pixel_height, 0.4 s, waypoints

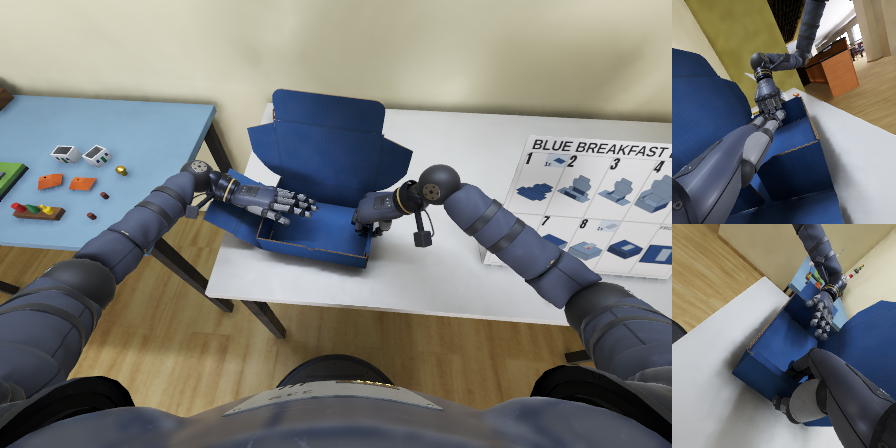R 82 594 342, 1 100 5, -98 0 17, 6, tips 15 37 124, 21 57 124, 4 57 125, -13 57 123, -27 57 109. L -137 610 366, 43 87 -25, -90 44 -1, 30, tips 57 -103 74, 27 -143 97, 4 -153 102, -18 -145 97, -39 -120 89. Base. Head -1 58. Camera 636, 0 85 53, 100 0 0

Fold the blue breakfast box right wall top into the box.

R369232041500500500494t501507498i500497499m500498499r500499500l500499500 L286232005500500500499t500499500i500500500m500500500r500500500l499498497 B500500500
